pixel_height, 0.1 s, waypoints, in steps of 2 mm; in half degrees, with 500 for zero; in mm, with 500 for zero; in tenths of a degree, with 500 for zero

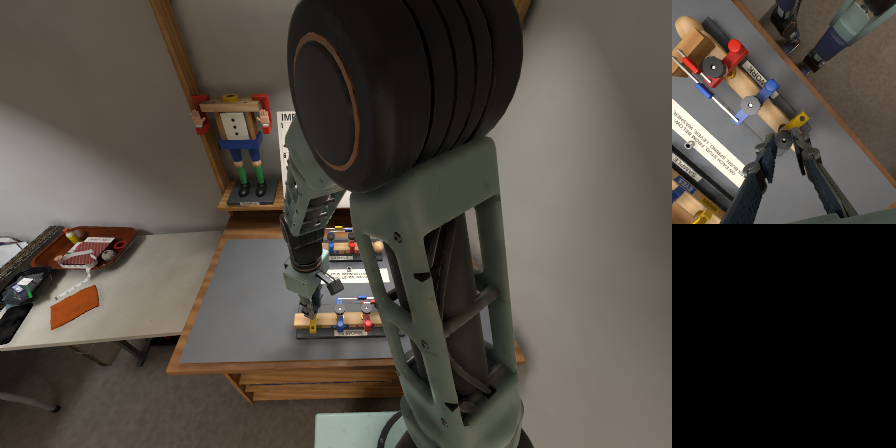R -60 605 338, 1 100 -1, -44 0 -90, 25. Base. Camera 1588, 0 68 73, 100 0 0

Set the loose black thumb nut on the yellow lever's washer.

R311305492500523501475 B500500500
